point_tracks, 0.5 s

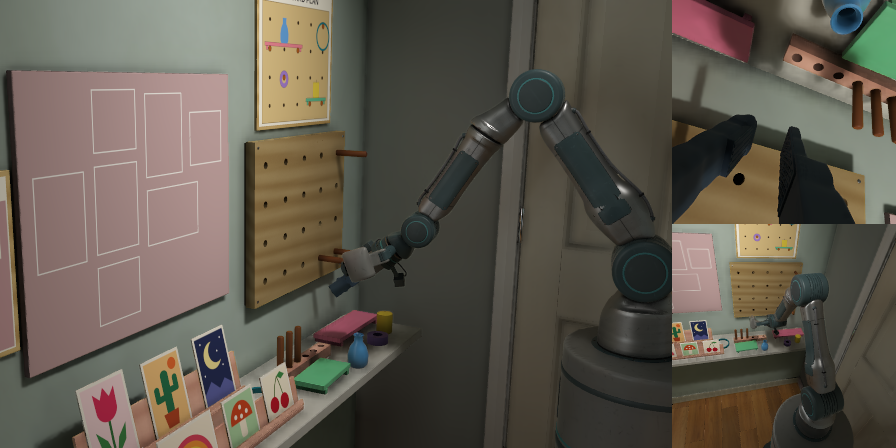R 3 150 1766, -74 56 36, -33 17 -93, 28. Base. Camera 665, 2 -98 -19
0: (375.4, 259.5, 1.723)
1: (339.5, 285.0, 1.789)
2: (332.9, 290.1, 1.744)
base: (0.000, 0.000, 0.000)

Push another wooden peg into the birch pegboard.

0: (351.2, 258.2, 1.691)
1: (328.0, 297.9, 1.749)
2: (322.1, 303.6, 1.704)
